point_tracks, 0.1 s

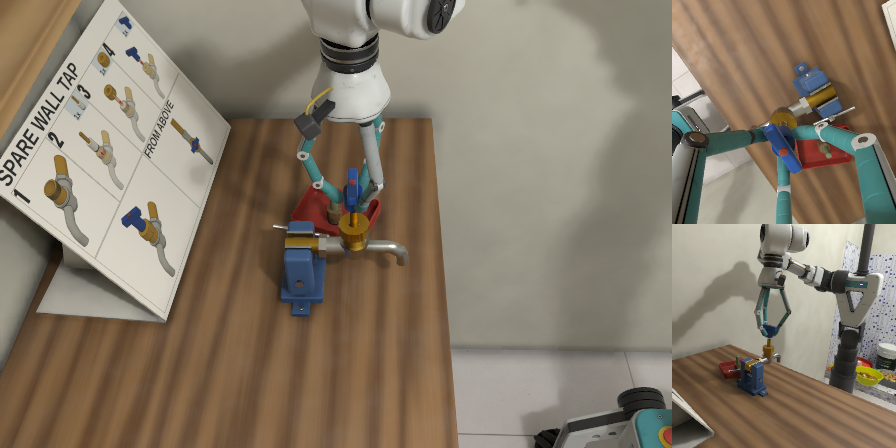R 21 -36 839, 4 67 74, -45 -65 61, 20, tips 0 -17 199, 14 8 199, -13 8 199. Base. Camera 777, -4 -67 -74
0: (350.3, 119.8, 0.749)
1: (359.5, 204.5, 0.827)
2: (344.8, 184.7, 0.851)
3: (0.000, -0.017, 0.199)
4: (0.014, 0.008, 0.199)
5: (-0.013, 0.008, 0.199)
base: (0.000, 0.000, 0.000)

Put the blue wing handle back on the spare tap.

0: (349.9, 123.4, 0.754)
1: (356.5, 203.8, 0.835)
2: (347.3, 191.1, 0.851)
3: (0.000, -0.007, 0.196)
4: (0.002, -0.002, 0.194)
5: (-0.002, -0.001, 0.194)
